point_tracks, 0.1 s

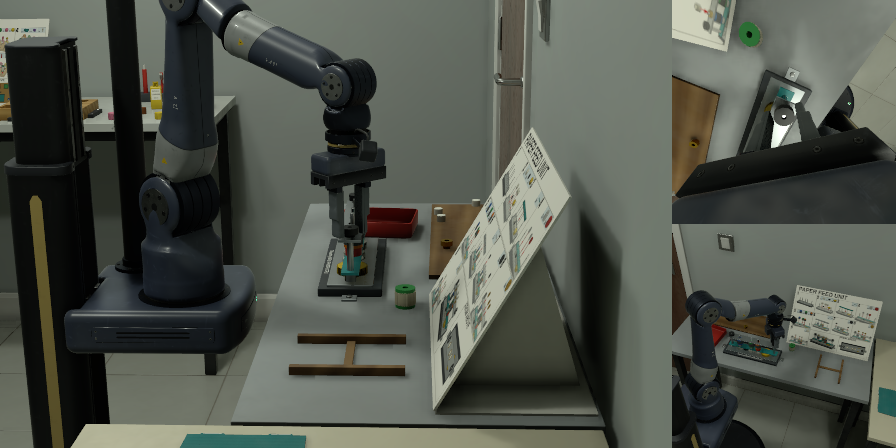R 21 5 1734, 2 96 27, -80 18 -57, 34. Base. Camera 570, -2 -96 -27
0: (347.4, 150.3, 1.702)
1: (362.3, 223.2, 1.749)
2: (334.8, 229.4, 1.719)
base: (0.000, 0.000, 0.000)

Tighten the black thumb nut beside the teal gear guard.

0: (347.5, 149.8, 1.702)
1: (354.0, 224.7, 1.740)
2: (343.7, 227.0, 1.728)
